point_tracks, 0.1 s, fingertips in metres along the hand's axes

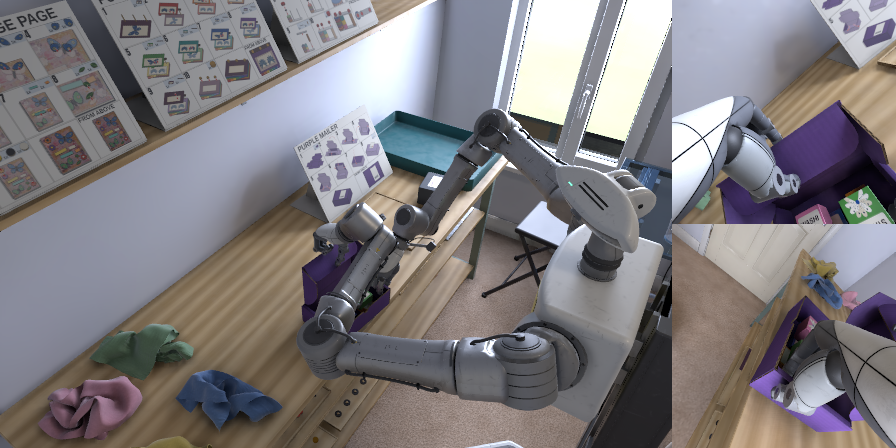R 138 195 1564, -7 73 68, -68 46 -57, 0, tips 17 41 134, 17 59 136, 7 48 68, -11 47 60. L -13 92 1477, -4 76 65, 73 46 -50, 18, tips 14 -25 134, 17 -71 136, 7 -47 80, -11 -44 71. Base. Camera 1172, -1 -78 -62
0: (386.7, 260.9, 1.483)
1: (383.2, 286.5, 1.569)
2: (379.0, 290.1, 1.558)
3 thumb: (0.017, 0.041, 0.134)
4 index: (0.017, 0.059, 0.136)
5 middle: (0.007, 0.048, 0.068)
6 ring: (-0.011, 0.047, 0.060)
10: (331.8, 223.3, 1.399)
11: (335.3, 259.0, 1.467)
12: (325.5, 252.4, 1.486)
13 thumb: (0.014, -0.025, 0.134)
14 index: (0.017, -0.071, 0.136)
15 middle: (0.007, -0.047, 0.080)
16 ring: (-0.011, -0.044, 0.071)
base: (0.000, 0.000, 0.000)

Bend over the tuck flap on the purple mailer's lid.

0: (386.5, 261.0, 1.483)
1: (383.1, 286.7, 1.570)
2: (378.9, 290.2, 1.559)
3 thumb: (0.022, 0.078, 0.114)
4 index: (0.026, 0.021, 0.113)
6 ring: (-0.011, 0.046, 0.060)
10: (330.5, 223.1, 1.401)
11: (333.6, 258.5, 1.470)
12: (324.6, 252.4, 1.488)
14 index: (0.017, -0.066, 0.136)
15 middle: (0.007, -0.047, 0.079)
